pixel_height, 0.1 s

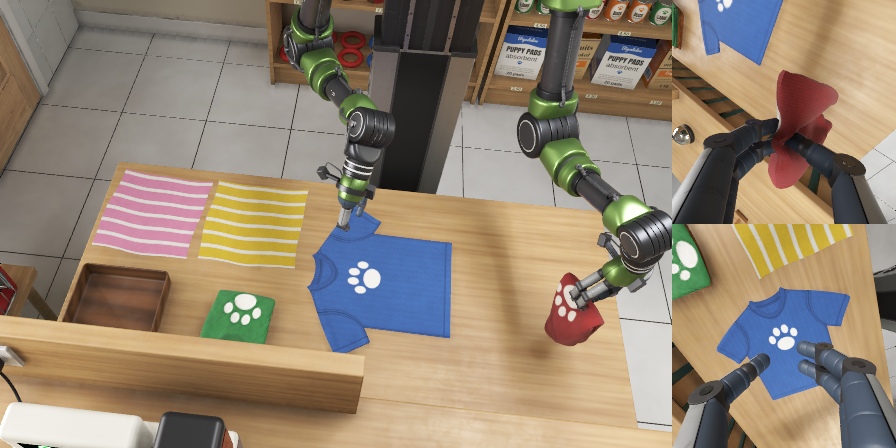R 73 1124 771, 0 100 1, 40 0 92, 29, tips 0 -24 146, 12 22 147, -12 22 147. L 546 1109 566, -40 91 -12, 87 42 25, 2, tips 0 8 142, 12 -12 145, -12 -9 145. Base. Camera 1356, 3 83 56, 100 -4 0

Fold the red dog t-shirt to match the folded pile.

R350216232500500500499t500500500i500500500m500500500 L564308236498485506498t500492497i500510496m500507497
